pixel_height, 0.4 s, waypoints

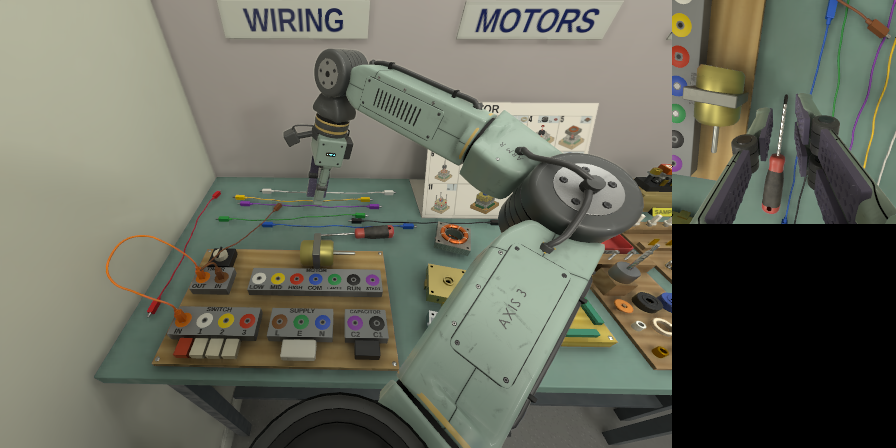R -41 361 480, -21 98 -3, -16 0 99, 19. Base. Camera 504, 0 69 73, 100 0 0

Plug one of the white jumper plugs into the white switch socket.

R361168145506510461500 B500500500
